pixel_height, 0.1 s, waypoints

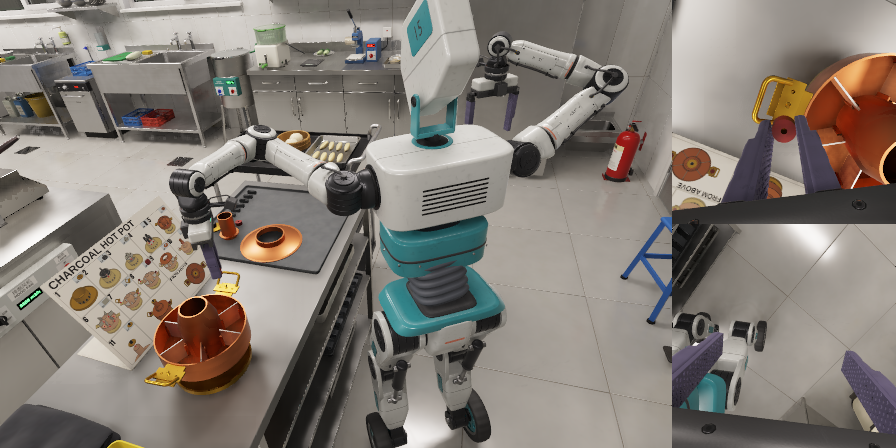R 451 530 1243, 0 100 0, 97 0 24, 128. L -369 667 792, 0 100 0, 24 0 -97, 24. Base. Camera 859, -5 57 82, 100 8 0

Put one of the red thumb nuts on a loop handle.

R487129329 L215270192499497500476 B500500500
